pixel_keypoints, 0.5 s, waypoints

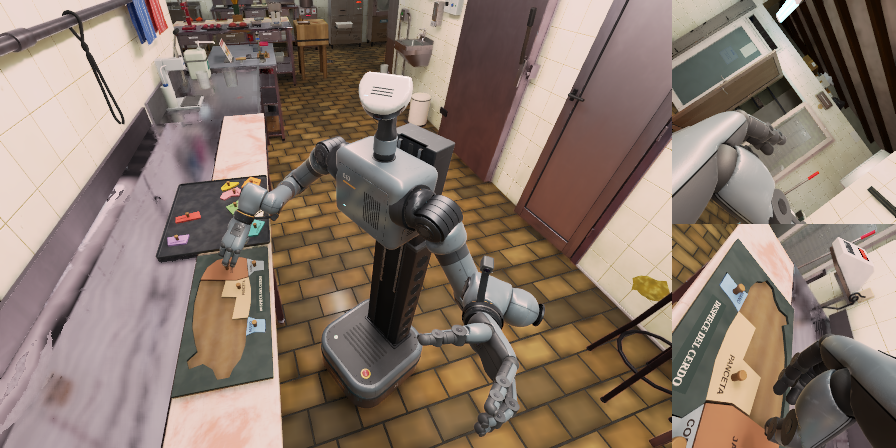R -339 113 1030, -38 67 63, -17 62 -76, 24, tips 17 26 124, 25 67 125, 6 67 124, -13 41 67. L 165 204 429, -88 17 -44, -46 -49 74, 96, tips 17 13 122, 29 -106 123, 6 -107 125, -18 -107 121. Base. Camera 874, -1 -75 -66

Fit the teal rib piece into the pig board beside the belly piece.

R413456636404491611404503608t501499500i500501500m500501500r500500500 L672674501 B500500500
